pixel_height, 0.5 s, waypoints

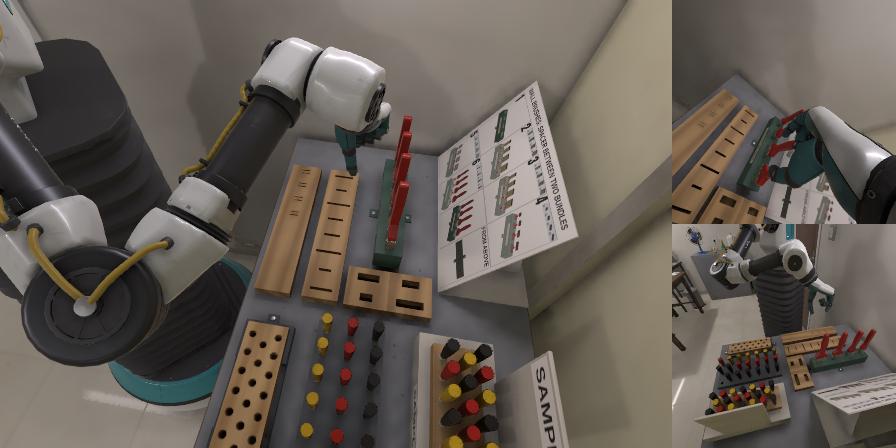R 46 438 461, 12 99 0, 15 -2 99, 33, tips 15 14 124, 15 79 126, 6 43 74, -10 40 66, -21 39 59. Base. Camera 704, 2 81 58, 100 -3 0

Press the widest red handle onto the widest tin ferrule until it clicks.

R354153265500500500499t500500500i500500500m500500500r500500500l500500499 B500500500
